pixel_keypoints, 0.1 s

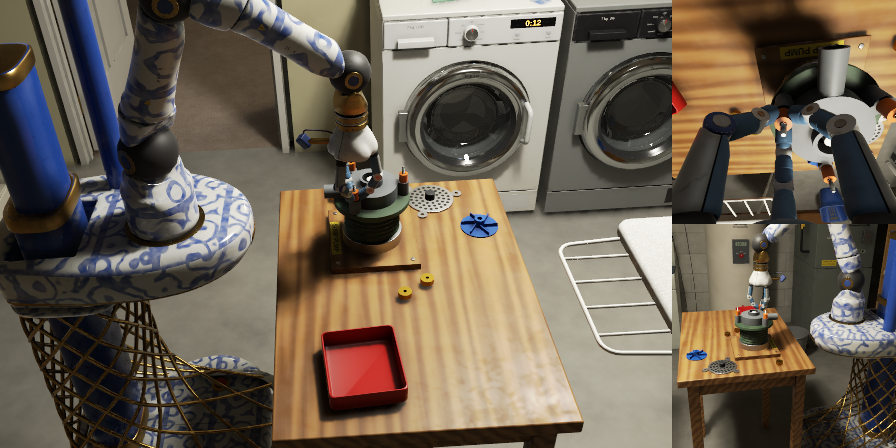R 35 -61 1427, 5 80 60, 55 -52 65, 11, tips 0 -14 145, 11 7 146, -12 6 145. Base. Camera 1784, -4 -79 -61

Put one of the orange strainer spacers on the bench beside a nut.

R515371500515455502520447498t500513493i483489488m518491489 B500500500
